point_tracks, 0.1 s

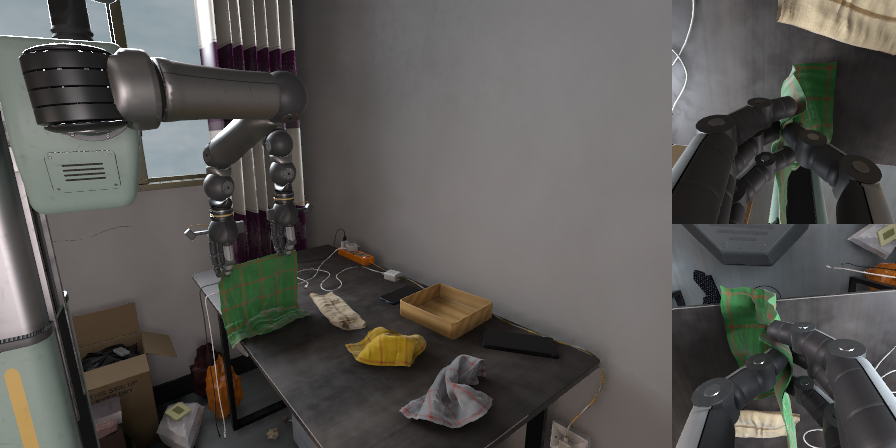R -302 126 1016, 0 96 28, -55 -23 80, 0, tips 0 -5 145, 23 -3 145, 0 10 149, -23 -3 145. L -150 77 1108, 1 96 28, 54 24 -81, 0, tips 0 8 145, 23 0 145, 0 -8 149, -23 4 145. Base. Camera 1255, -4 -97 -23
0: (221.9, 227.2, 0.983)
1: (226.8, 270.0, 1.008)
2: (224.5, 267.5, 1.024)
3: (0.000, -0.005, 0.145)
4: (0.023, -0.003, 0.145)
5: (0.000, 0.010, 0.149)
6: (-0.023, -0.003, 0.145)
10: (283.5, 210.0, 1.074)
11: (286.7, 249.6, 1.100)
12: (283.9, 247.7, 1.116)
13: (0.000, 0.008, 0.145)
14: (0.023, 0.000, 0.145)
15: (0.000, -0.008, 0.149)
16: (-0.023, 0.004, 0.145)
base: (0.000, 0.000, 0.000)

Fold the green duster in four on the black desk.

0: (220.7, 230.4, 0.995)
1: (225.5, 272.4, 1.023)
2: (223.3, 269.9, 1.038)
3: (0.000, 0.004, 0.140)
5: (0.000, -0.003, 0.144)
6: (-0.023, -0.005, 0.144)
10: (282.2, 213.0, 1.089)
11: (285.2, 251.9, 1.115)
12: (282.4, 249.9, 1.131)
13: (0.000, 0.001, 0.142)
15: (0.000, 0.004, 0.144)
